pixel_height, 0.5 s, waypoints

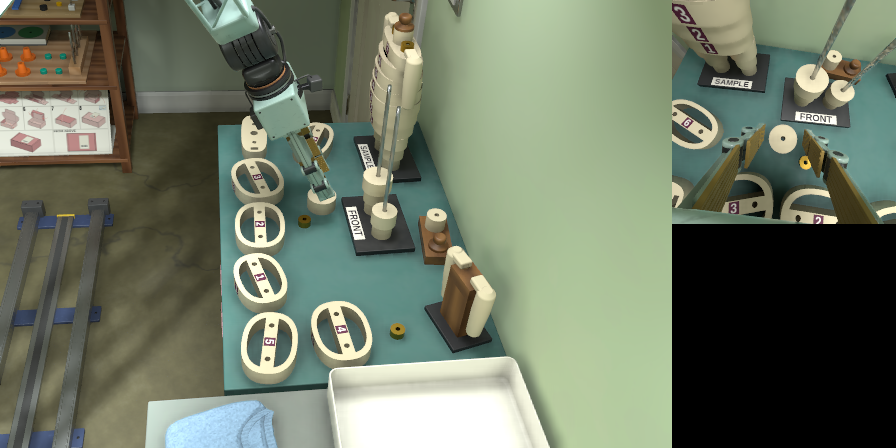R 30 931 1192, 42 90 6, 14 0 -99, 73. Base. Camera 1010, 4 66 75, 100 -7 0

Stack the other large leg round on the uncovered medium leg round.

R319193033 B500500500
